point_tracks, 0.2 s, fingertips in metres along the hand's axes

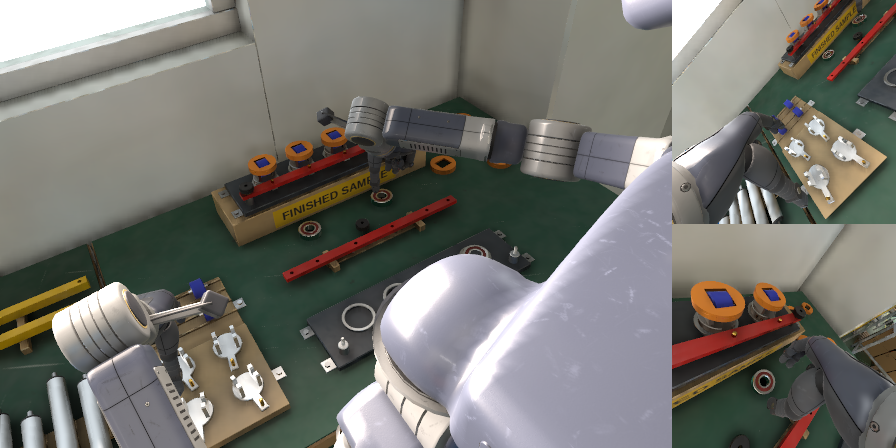R 100 -99 1112, 1 71 71, 51 -61 60, 57, tips 15 11 124, 23 83 125, 6 83 126, -10 41 66, -22 39 59. L -221 174 739, 8 73 68, 25 64 -72, 96, tips 15 12 123, 23 -106 124, 6 -106 125, -10 -40 66, -21 -39 60. Base. Camera 760, -8 -73 -68
0: (386.3, 127.4, 1.027)
1: (374.7, 186.1, 1.089)
2: (391.5, 165.4, 1.135)
3 thumb: (0.015, 0.011, 0.124)
4 index: (0.023, 0.083, 0.125)
5 middle: (0.006, 0.083, 0.126)
6 ring: (-0.010, 0.041, 0.066)
7 little: (-0.022, 0.039, 0.059)
10: (147.0, 293.1, 0.658)
11: (176.1, 385.2, 0.697)
12: (173.3, 316.8, 0.781)
13 thumb: (0.015, 0.012, 0.123)
14 index: (0.023, -0.106, 0.124)
15 middle: (0.006, -0.106, 0.125)
16 ring: (-0.010, -0.040, 0.066)
17 little: (-0.021, -0.039, 0.060)
base: (0.000, 0.000, 0.000)

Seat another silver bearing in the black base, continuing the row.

0: (386.9, 127.9, 1.028)
1: (375.2, 186.4, 1.090)
2: (391.9, 165.6, 1.136)
4 index: (0.023, 0.082, 0.126)
5 middle: (0.006, 0.082, 0.126)
6 ring: (-0.010, 0.040, 0.065)
7 little: (-0.021, 0.039, 0.059)
10: (147.4, 293.1, 0.658)
11: (176.4, 385.3, 0.697)
12: (173.5, 316.8, 0.781)
15 middle: (0.005, -0.106, 0.125)
